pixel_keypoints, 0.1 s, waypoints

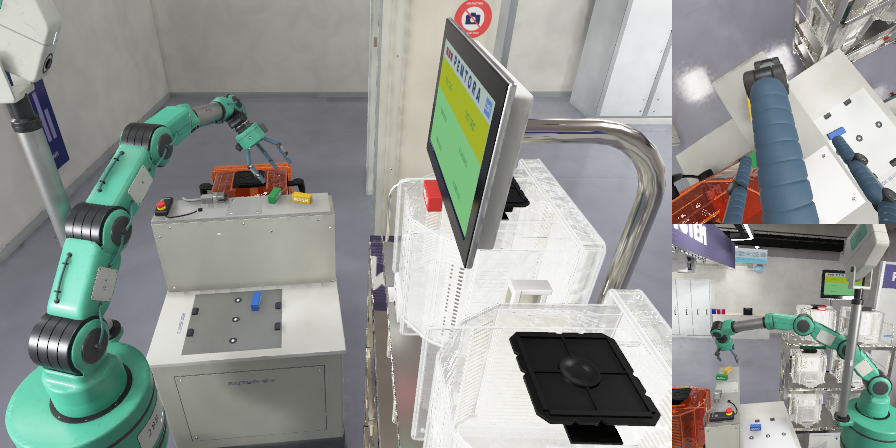R -229 -205 1867, 58 76 29, 15 26 -96, 128. Camera 988, -1 -84 -54

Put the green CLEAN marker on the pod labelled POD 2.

R426396543442426544443438543
